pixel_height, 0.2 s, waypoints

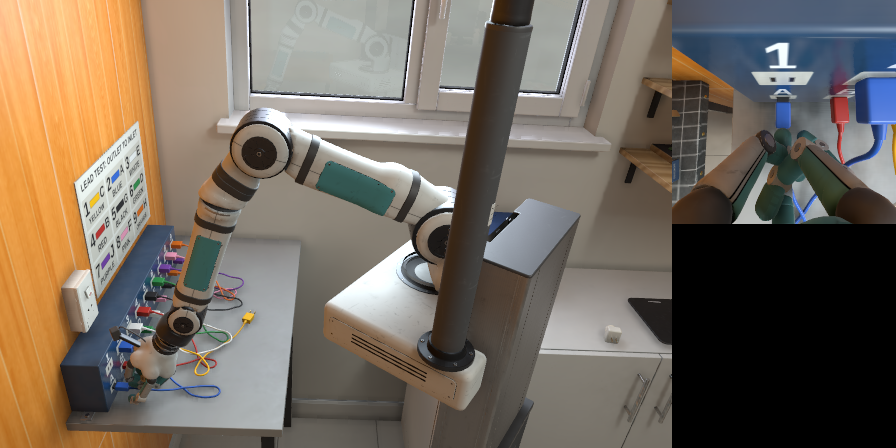R -401 909 870, -54 84 0, 68 44 59, 22, tips 0 23 109, -23 9 81, 15 20 146, 4 -8 128, -24 -8 146. Base. Camera 944, 3 48 88, 100 -5 0

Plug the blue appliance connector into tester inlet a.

R133386035500500500505t500505491i503498512m497496500r505496494l505502500 B500500500
